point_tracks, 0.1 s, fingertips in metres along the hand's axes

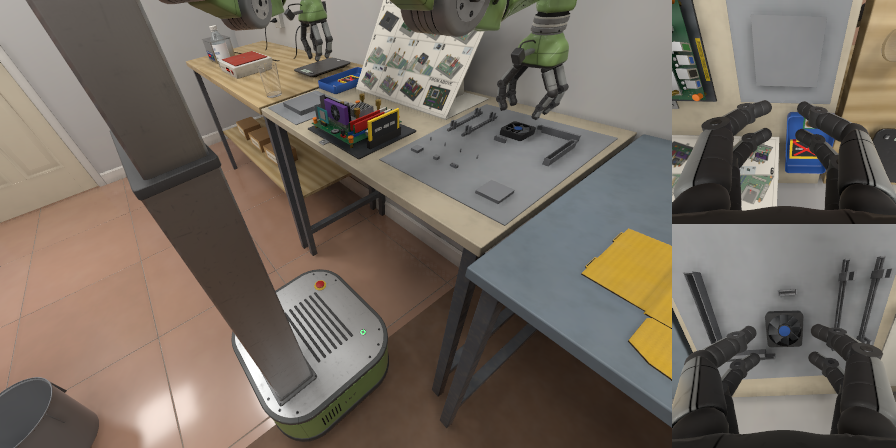R 438 -273 700, 12 74 66, -54 -51 67, 61, tips 18 -38 147, 18 38 147, -18 38 147, -18 -38 147. L -58 -560 994, 13 73 67, -56 -50 66, 28, tips 18 22 146, 18 -22 147, -18 -23 147, -18 22 146. Base. Camera 1193, -13 -74 -66
0: (541.3, 46.9, 0.620)
1: (541.2, 109.8, 0.673)
2: (507.8, 100.9, 0.727)
3 thumb: (0.018, -0.038, 0.147)
4 index: (0.018, 0.038, 0.147)
5 middle: (-0.018, 0.038, 0.147)
6 ring: (-0.018, -0.038, 0.147)
10: (310.7, 9.0, 0.914)
11: (313.5, 52.1, 1.010)
12: (321.1, 54.0, 0.978)
13 thumb: (0.018, 0.022, 0.146)
14 index: (0.018, -0.022, 0.147)
15 middle: (-0.018, -0.023, 0.147)
16 ring: (-0.018, 0.022, 0.146)
base: (0.000, 0.000, 0.000)

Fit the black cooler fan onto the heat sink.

0: (538.5, 53.9, 0.629)
1: (540.5, 115.7, 0.680)
2: (504.9, 105.9, 0.738)
3 thumb: (0.018, -0.042, 0.147)
4 index: (0.018, 0.042, 0.147)
5 middle: (-0.018, 0.042, 0.147)
6 ring: (-0.018, -0.042, 0.147)
10: (310.7, 9.0, 0.914)
11: (313.5, 52.1, 1.010)
12: (321.1, 54.0, 0.979)
14 index: (0.018, -0.021, 0.147)
16 ring: (-0.018, 0.023, 0.146)
